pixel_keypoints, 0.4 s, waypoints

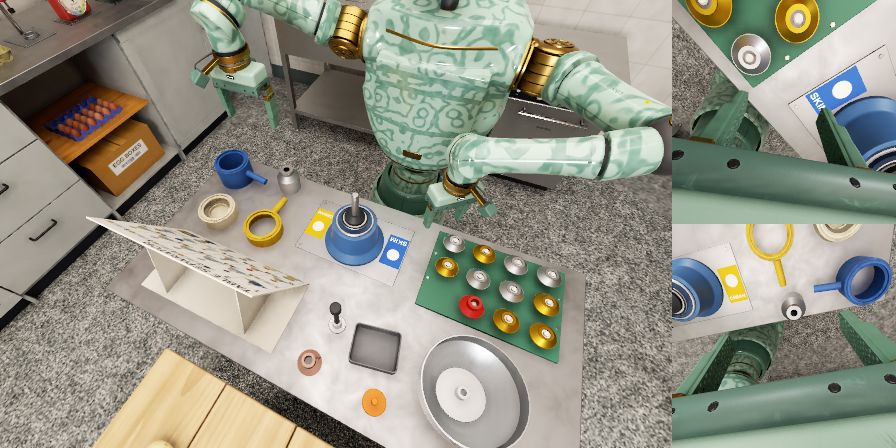R -193 -249 708, 5 56 82, -90 -33 28, 110. L 264 -13 760, 3 57 82, -96 24 -14, 73. Base. Camera 758, -4 -57 -82

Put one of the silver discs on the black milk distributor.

R399261500440348500393328500 L637470563606519556638505555
